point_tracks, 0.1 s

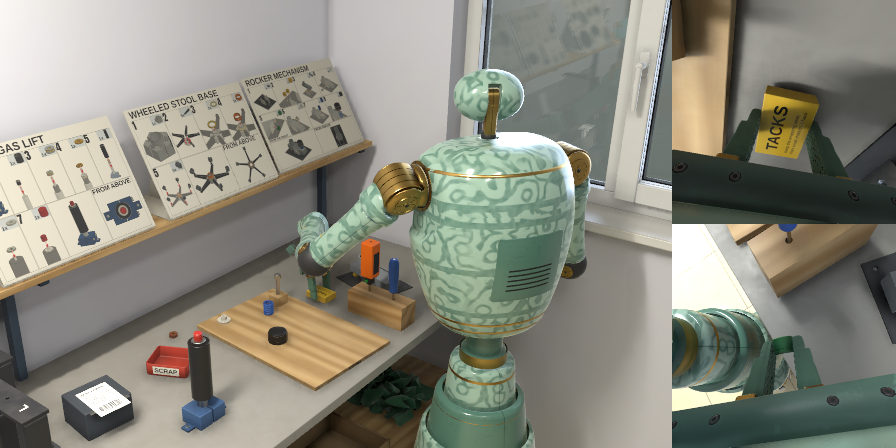R 313 158 2326, -45 89 6, -53 -33 78, 20. L -47 204 2430, 10 94 33, 63 -31 71, 49. Base. Camera 1164, 0 -92 -39
0: (462.2, 240.8, 2.318)
1: (447.6, 280.4, 2.310)
2: (438.7, 275.1, 2.342)
10: (315.2, 253.9, 2.391)
11: (326.8, 286.4, 2.455)
12: (312.0, 295.0, 2.406)
base: (0.000, 0.000, 0.000)

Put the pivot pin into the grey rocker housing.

0: (462.3, 240.8, 2.318)
1: (446.5, 279.7, 2.314)
2: (439.9, 275.8, 2.338)
10: (313.3, 256.4, 2.387)
11: (324.5, 289.4, 2.449)
12: (310.8, 297.3, 2.404)
